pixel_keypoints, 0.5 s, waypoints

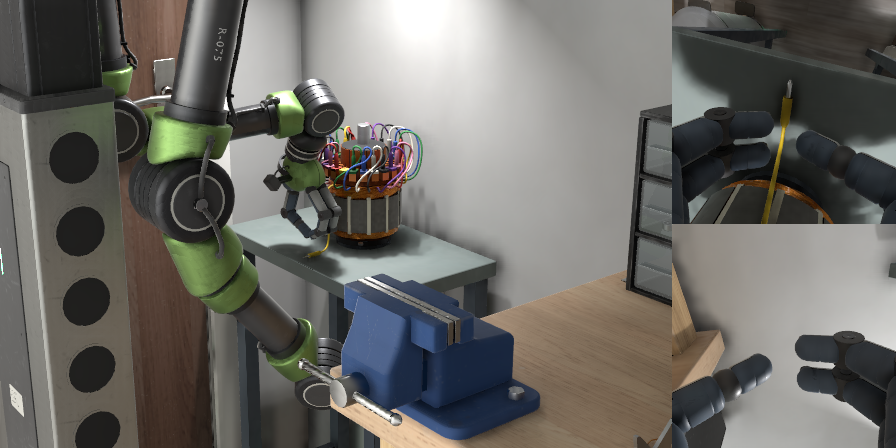R 198 173 1596, 77 -21 60, -64 -24 73, 14, tips 0 -16 130, 12 15 131, -12 15 131. L -39 24 1944, 17 97 16, -65 -1 76, 14, tips 0 16 129, 12 -15 130, -12 -15 131. Base. Camera 672, -1 -95 -32

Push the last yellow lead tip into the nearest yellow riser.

R576715500t500500500i500501499m500501500 L474438498477538501485540505t500495498i500504500m500504499 B500500500
